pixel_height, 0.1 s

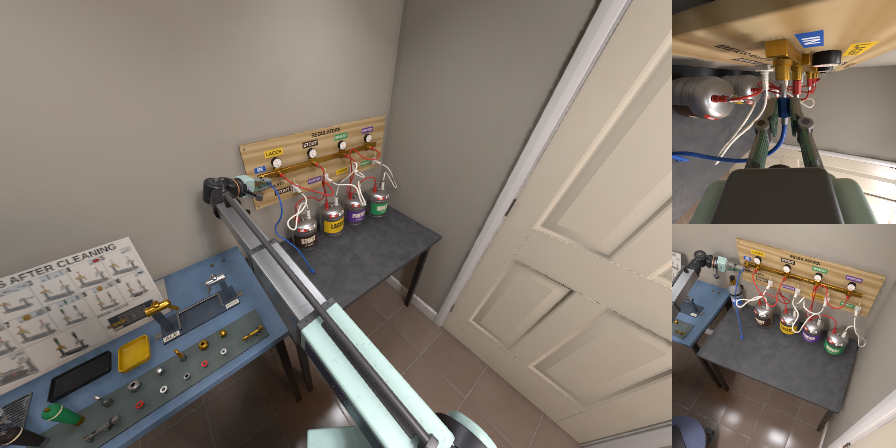R -289 442 836, 50 29 82, 24 -95 19, 14. Head -4 38. Camera 865, 0 62 79, 100 0 0

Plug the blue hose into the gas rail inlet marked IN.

R265182423500500500486 E499500
